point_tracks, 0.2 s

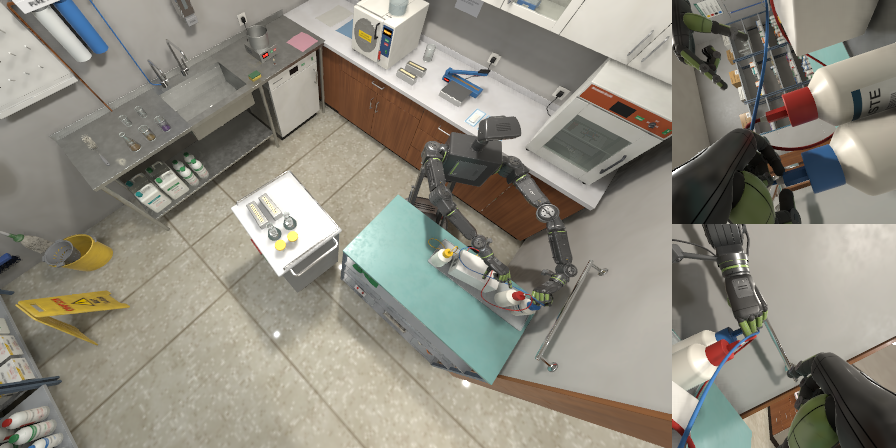R 801 288 1265, 7 92 38, 69 23 -69, 71, tips 15 -12 123, 16 105 124, 6 43 74, -10 40 66, -21 39 60. L 1013 411 1256, -11 99 -6, 99 12 7, 8, tips 18 -30 105, 18 -62 107, 6 -43 73, -10 -40 65, -21 -39 59. Base. Camera 1513, 1 -40 -91
0: (500.3, 260.0, 1.219)
1: (486.1, 277.4, 1.296)
2: (506.7, 284.5, 1.234)
3: (0.015, -0.012, 0.123)
4: (0.016, 0.105, 0.124)
5: (0.006, 0.043, 0.074)
6: (-0.010, 0.040, 0.066)
7: (-0.021, 0.039, 0.060)
10: (541.8, 281.9, 1.263)
11: (542.8, 306.6, 1.257)
12: (537.7, 306.1, 1.255)
13: (0.018, -0.030, 0.105)
14: (0.018, -0.062, 0.107)
15: (0.006, -0.043, 0.073)
16: (-0.010, -0.040, 0.065)
17: (-0.021, -0.039, 0.059)
base: (0.000, 0.000, 0.000)

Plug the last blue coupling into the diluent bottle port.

0: (500.3, 260.0, 1.219)
1: (486.1, 277.4, 1.297)
2: (506.7, 284.5, 1.234)
7: (-0.021, 0.039, 0.059)
10: (541.9, 281.9, 1.262)
11: (543.2, 306.6, 1.256)
12: (537.5, 306.1, 1.254)
13: (0.018, -0.029, 0.106)
14: (0.017, -0.065, 0.108)
15: (0.006, -0.044, 0.074)
16: (-0.010, -0.040, 0.066)
